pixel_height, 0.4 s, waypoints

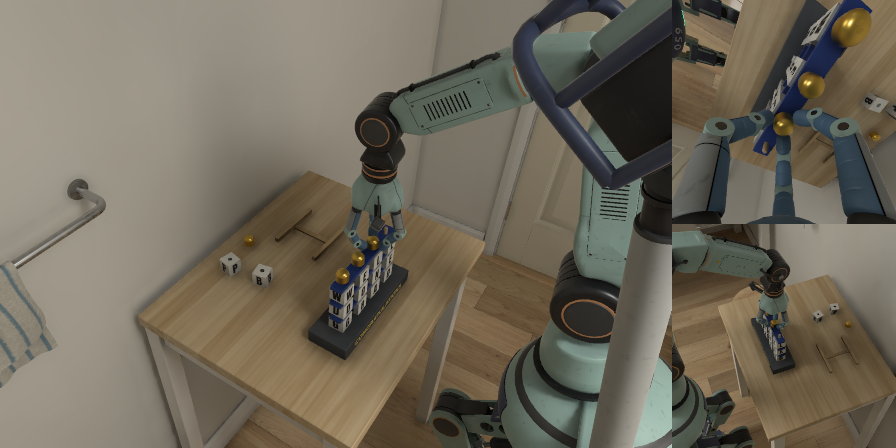R 89 708 769, 0 100 0, -84 0 55, 25, tips 0 -22 146, 18 10 146, -17 9 146. Base. Camera 880, 2 66 75, 100 -3 0

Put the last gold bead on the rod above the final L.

R372238172499500500505t500499500i501500500m498502500 B500500500
